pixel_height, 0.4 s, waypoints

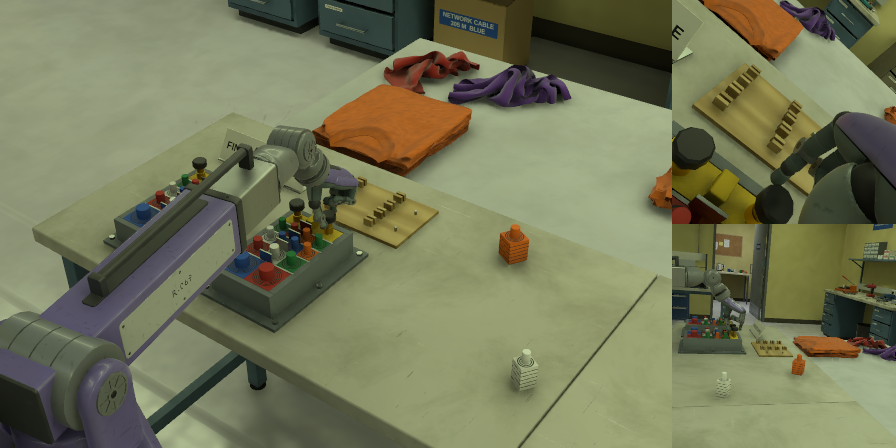R -43 1013 1464, -1 100 -1, 62 2 79, 14, tips 8 23 122, 22 71 123, 7 34 75, -8 29 70, -17 31 61. Base. Camera 1115, -2 58 82, 100 3 0

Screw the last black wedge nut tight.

R328213102500500500486t495516499i505484498m500500503r500500502l500501502 B500500500
